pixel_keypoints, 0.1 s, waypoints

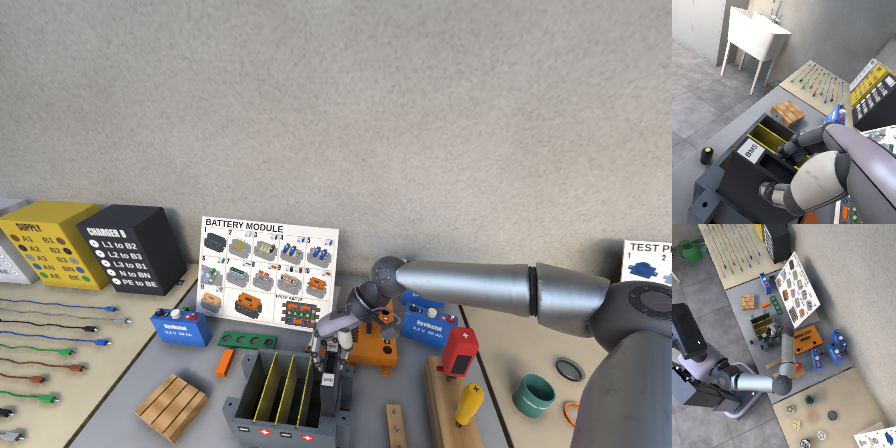R -11 259 491, -5 98 18, -99 -7 11, 18, tips 12 23 104, 20 54 105, 5 54 105, -8 36 47. Base. Head -18 32. Camera 669, 0 -85 -53

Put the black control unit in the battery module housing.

R496645552499730554488728551t503525491i499487495m499487494r500500500 B501500500
